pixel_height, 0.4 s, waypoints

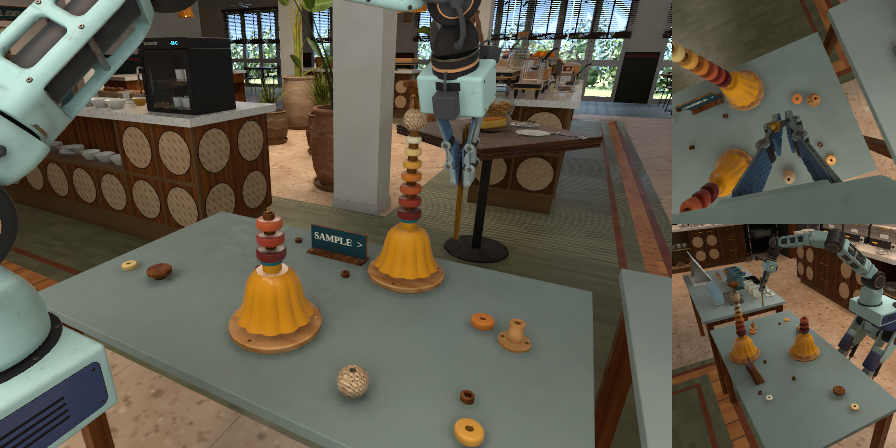R 210 188 691, 24 92 32, 81 0 -58, 8. Base. Camera 524, 0 38 93, 100 0 0

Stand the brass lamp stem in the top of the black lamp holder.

R365141382500504501493 B500500500
